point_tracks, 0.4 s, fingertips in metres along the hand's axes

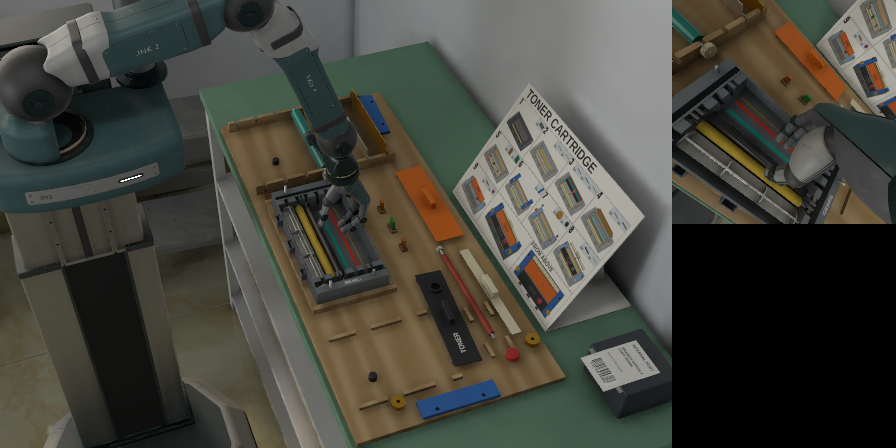R -5 -2 1847, -46 74 50, 82 13 56, 37, tips 15 21 124, 24 73 126, 6 73 126. Base. Camera 1386, 0 -71 -71
0: (360.4, 177.1, 1.787)
1: (321.1, 220.3, 1.831)
2: (344.0, 223.9, 1.863)
3 thumb: (0.015, 0.021, 0.124)
4 index: (0.024, 0.073, 0.126)
5 middle: (0.006, 0.073, 0.126)
base: (0.000, 0.000, 0.000)

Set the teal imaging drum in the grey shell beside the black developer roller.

0: (361.2, 168.2, 1.771)
1: (334.2, 215.3, 1.835)
2: (359.5, 213.4, 1.858)
5 middle: (0.006, 0.072, 0.126)
